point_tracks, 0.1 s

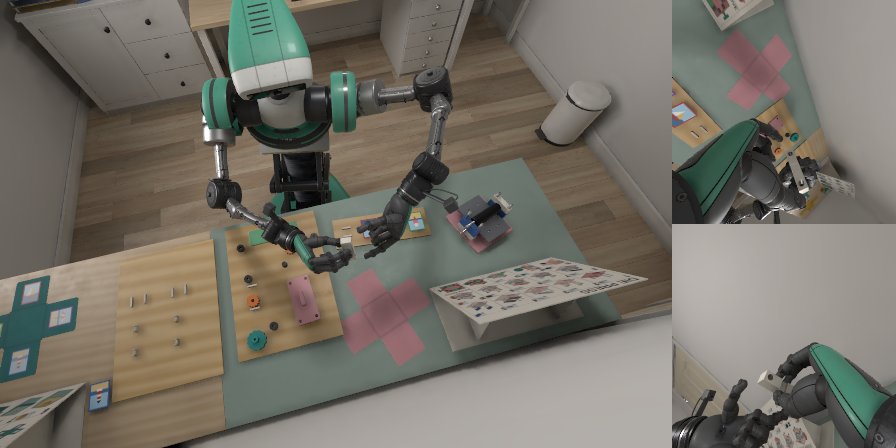R 22 60 746, 97 -14 -18, -1 77 -64, 11, tips 15 34 124, 24 60 125, 7 60 125, -10 43 56, -22 42 51. L 70 44 748, -87 46 -15, -22 -65 -73, 58, tips 15 3 124, 15 -97 125, 6 -44 74, -10 -41 66, -21 -39 59. Base. Camera 1021, -4 -43 -90
0: (295.7, 255.0, 0.767)
1: (344.5, 243.4, 0.756)
2: (344.7, 254.1, 0.736)
3: (0.015, 0.034, 0.124)
4: (0.024, 0.060, 0.125)
5: (0.007, 0.060, 0.125)
6: (-0.010, 0.043, 0.056)
7: (-0.022, 0.042, 0.051)
10: (407.9, 217.9, 0.766)
11: (362.2, 231.2, 0.719)
12: (367.3, 251.3, 0.776)
13: (0.015, 0.003, 0.124)
14: (0.015, -0.097, 0.125)
15: (0.006, -0.044, 0.074)
16: (-0.010, -0.041, 0.066)
17: (-0.021, -0.039, 0.059)
base: (0.000, 0.000, 0.000)

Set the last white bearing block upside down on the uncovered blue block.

0: (295.4, 255.0, 0.768)
1: (344.3, 245.2, 0.753)
2: (344.4, 252.3, 0.740)
3: (0.018, 0.052, 0.118)
4: (0.022, 0.049, 0.121)
5: (0.006, 0.051, 0.121)
7: (-0.021, 0.041, 0.052)
10: (398.0, 220.9, 0.765)
11: (351.7, 234.3, 0.718)
12: (357.4, 254.1, 0.775)
14: (0.015, -0.096, 0.125)
